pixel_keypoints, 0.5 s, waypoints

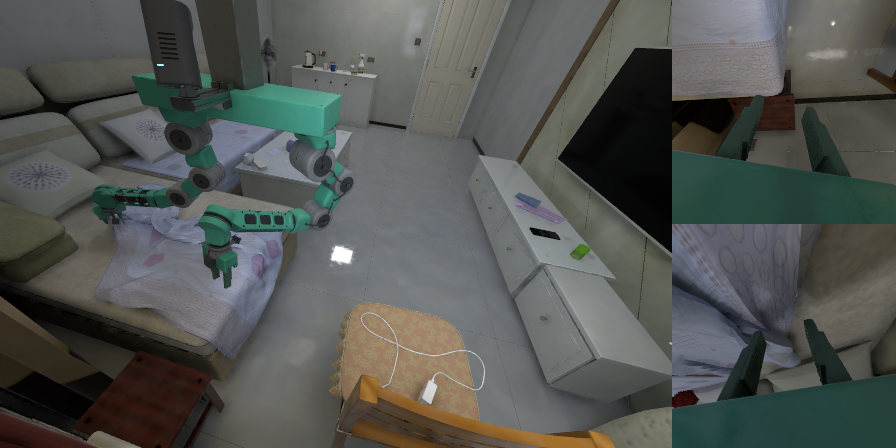R -1163 -25 1254, -54 43 73, -53 50 -69, 50. L -388 196 817, -19 85 50, 82 41 -39, 50. Base. Camera 1334, 9 -78 -63

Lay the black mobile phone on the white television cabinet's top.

R277481521286492519272501520 L384543500 B500500500
